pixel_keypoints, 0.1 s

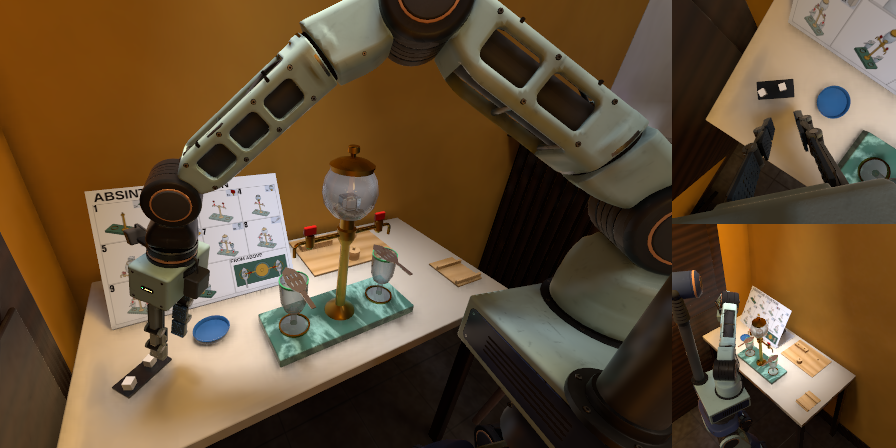R -283 191 516, -29 82 49, 22 -44 87, 37. Base. Camera 535, 6 -89 -46

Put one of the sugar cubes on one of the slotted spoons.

R315614510297710499318667500
